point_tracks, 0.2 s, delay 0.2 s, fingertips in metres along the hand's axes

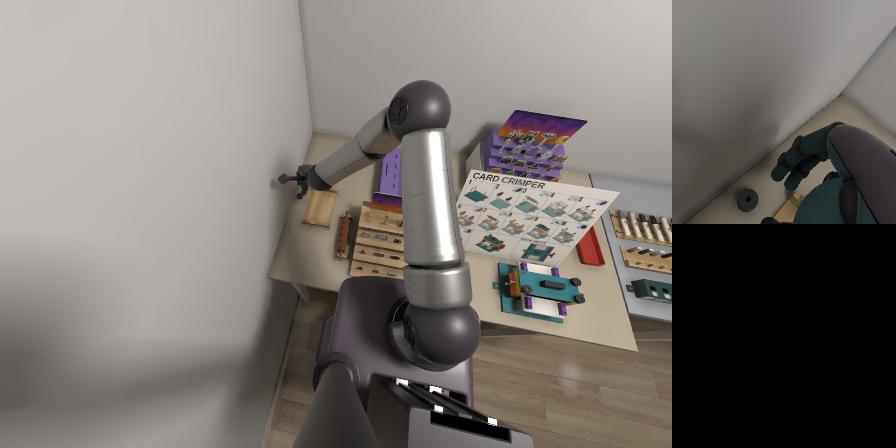R -125 -136 933, -22 46 86, -20 -89 42, 31, tips 15 24 125, 24 70 125, 6 70 125, -10 41 65, -21 39 60. Base. Camera 881, 0 -43 -90
0: (305.3, 165.1, 0.830)
1: (302.4, 192.0, 0.922)
2: (300.5, 180.7, 0.944)
3 thumb: (0.015, 0.024, 0.125)
4 index: (0.024, 0.070, 0.125)
5 middle: (0.006, 0.070, 0.125)
6 ring: (-0.010, 0.041, 0.065)
7 little: (-0.021, 0.039, 0.060)
base: (0.000, 0.000, 0.000)

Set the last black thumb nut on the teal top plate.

0: (300.6, 165.3, 0.854)
1: (298.7, 191.8, 0.946)
2: (295.6, 180.9, 0.966)
4 index: (0.023, 0.070, 0.125)
